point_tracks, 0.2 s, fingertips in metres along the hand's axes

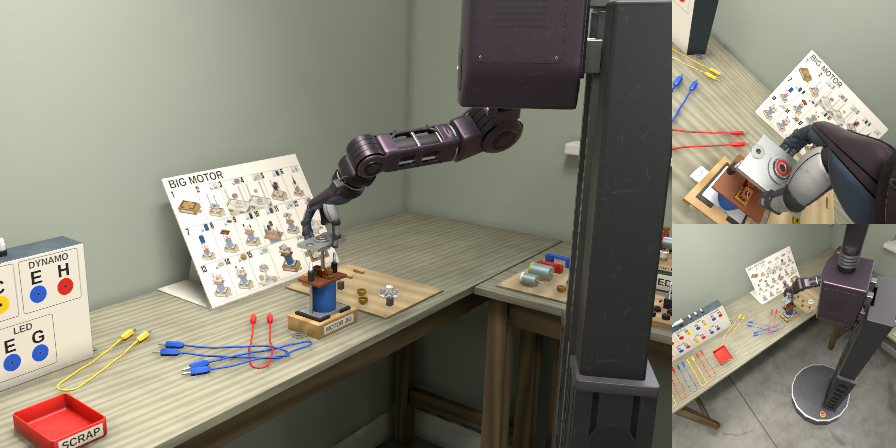R -27 30 1489, -1 97 26, -76 -17 62, 51, tips 13 8 105, 20 73 106, 5 72 105, -8 35 48, -18 34 44. Base. Camera 599, 0 -97 -26
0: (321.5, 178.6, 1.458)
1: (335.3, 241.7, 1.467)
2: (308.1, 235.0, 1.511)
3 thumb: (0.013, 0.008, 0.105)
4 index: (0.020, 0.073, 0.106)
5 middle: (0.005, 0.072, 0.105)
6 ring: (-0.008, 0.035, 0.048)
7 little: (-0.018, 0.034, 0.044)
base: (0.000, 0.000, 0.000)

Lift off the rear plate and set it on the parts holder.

0: (320.3, 171.5, 1.481)
1: (331.0, 232.9, 1.495)
2: (309.8, 227.9, 1.530)
3 thumb: (0.014, 0.023, 0.103)
4 index: (0.020, 0.069, 0.106)
5 middle: (0.005, 0.061, 0.103)
6 ring: (-0.009, 0.036, 0.047)
7 little: (-0.018, 0.035, 0.043)
